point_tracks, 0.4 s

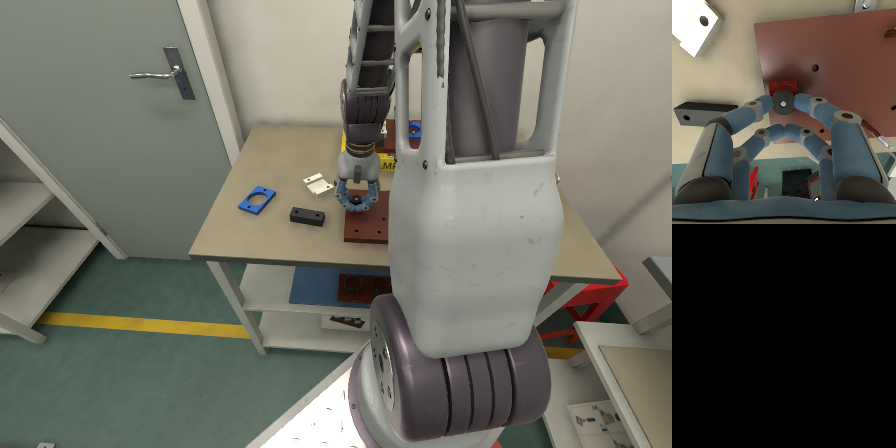R 49 -52 700, 0 67 74, 99 10 -8, 21, tips 18 -18 147, 18 18 147, -18 6 142, -18 -7 142. Base. Camera 543, 0 -67 -74
0: (358.1, 160.6, 0.611)
1: (346.8, 200.8, 0.702)
2: (363.4, 202.3, 0.699)
3: (0.018, -0.018, 0.147)
4: (0.018, 0.018, 0.147)
5: (-0.018, 0.006, 0.142)
6: (-0.018, -0.007, 0.142)
base: (0.000, 0.000, 0.000)

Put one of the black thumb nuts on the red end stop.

0: (351.6, 157.9, 0.618)
1: (346.9, 195.7, 0.715)
2: (352.0, 202.1, 0.699)
3: (0.018, -0.005, 0.142)
4: (0.018, 0.001, 0.141)
5: (-0.018, 0.003, 0.141)
6: (-0.018, -0.003, 0.141)
